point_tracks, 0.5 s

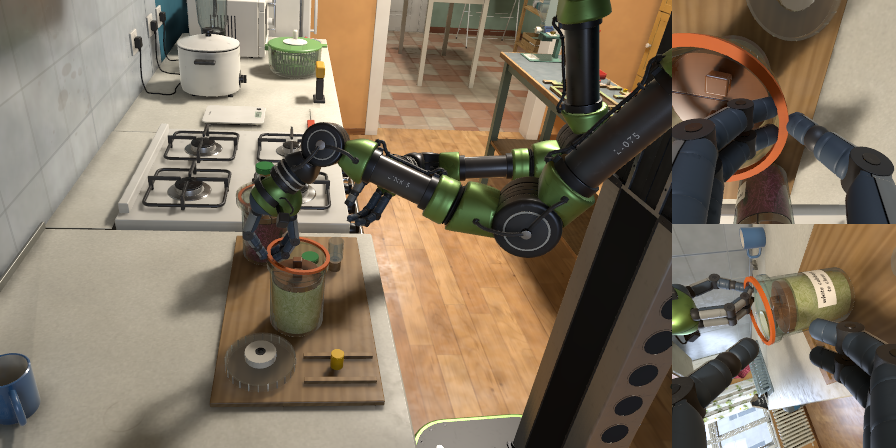R 38 -30 1157, -68 63 -37, 22 66 72, 38, tips 0 -28 146, 12 27 147, -12 27 146. L -123 52 1027, -17 85 50, -97 -7 -22, 3, tips 0 10 145, 12 -12 146, -12 -10 146. Base. Camera 774, 6 -85 -53
0: (390.4, 173.6, 1.202)
1: (350.7, 198.8, 1.136)
2: (356.1, 217.7, 1.178)
3: (0.000, -0.028, 0.146)
4: (0.012, 0.027, 0.147)
5: (-0.012, 0.027, 0.146)
10: (275.7, 194.2, 0.967)
11: (261.6, 250.9, 1.024)
12: (274.3, 251.6, 1.029)
13: (0.000, 0.010, 0.145)
14: (0.012, -0.012, 0.146)
15: (-0.012, -0.010, 0.146)
base: (0.000, 0.000, 0.000)

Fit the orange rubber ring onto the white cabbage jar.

0: (390.3, 173.7, 1.202)
1: (350.5, 198.8, 1.136)
2: (355.9, 217.7, 1.178)
10: (275.7, 195.1, 0.968)
11: (258.6, 251.5, 1.024)
12: (277.4, 252.6, 1.031)
13: (0.000, 0.016, 0.145)
14: (0.012, -0.018, 0.146)
15: (-0.012, -0.016, 0.146)
